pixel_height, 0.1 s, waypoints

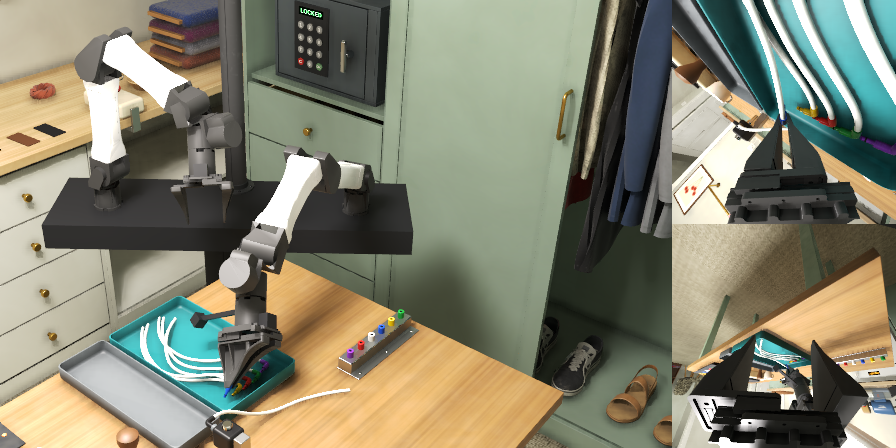R -261 933 1612, 7 86 -51, 100 -3 8, 75. L -167 1019 1178, 2 64 -77, 55 63 55, 8. Camera 1056, 1 50 86, 100 -2 0

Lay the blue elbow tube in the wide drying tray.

R205217123500501500500 L228382034500500500495
